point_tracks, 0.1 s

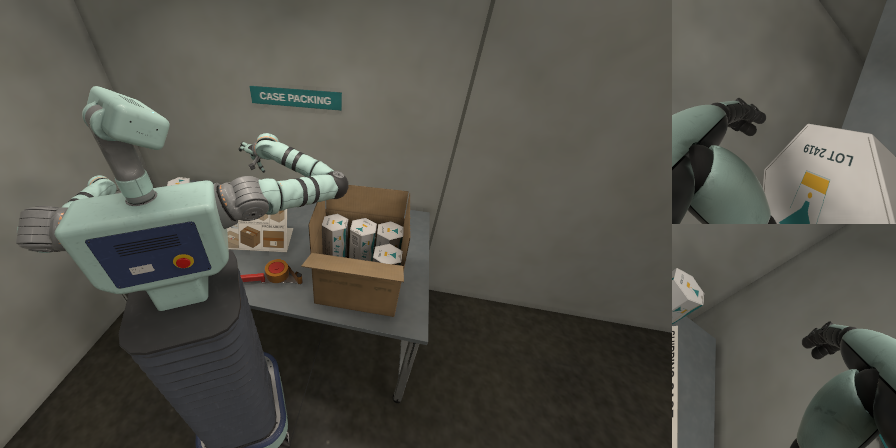R -341 -255 1289, -12 43 89, -70 -67 23, 81, tips 13 -31 89, 18 110 90, 4 111 91. L -966 -57 1392, 0 77 64, 71 45 -54, 81, tips 13 31 89, 18 -110 90, 3 -110 91. Base. Camera 1157, 0 -77 -64
0: (248.1, 141.2, 1.182)
1: (259.7, 168.5, 1.278)
2: (243.9, 153.1, 1.301)
3: (0.013, -0.031, 0.089)
4: (0.018, 0.110, 0.090)
5: (0.004, 0.111, 0.091)
10: (103.7, 187.3, 1.316)
11: (120.4, 215.1, 1.365)
12: (112.7, 205.4, 1.420)
13: (0.013, 0.031, 0.089)
14: (0.018, -0.110, 0.090)
15: (0.003, -0.110, 0.091)
base: (0.000, 0.000, 0.000)

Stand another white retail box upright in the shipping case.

0: (248.2, 141.2, 1.183)
1: (259.7, 168.5, 1.278)
2: (244.0, 153.1, 1.301)
3: (0.013, -0.031, 0.088)
10: (106.9, 192.7, 1.330)
11: (123.3, 220.0, 1.380)
12: (115.5, 210.2, 1.434)
13: (0.013, 0.032, 0.088)
14: (0.018, -0.111, 0.090)
